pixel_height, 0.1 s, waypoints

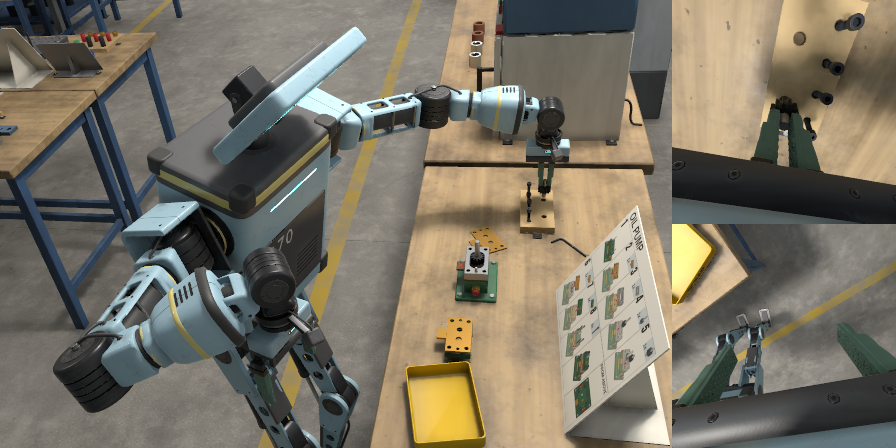R -179 875 795, 0 100 0, -53 0 -85, 110. L 457 1107 1628, -1 100 -1, -98 0 21, 11. Base. Camera 1196, -7 59 81, 99 11 0

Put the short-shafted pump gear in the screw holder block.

R289370321500500499500 L544185073499500499489 B500500500
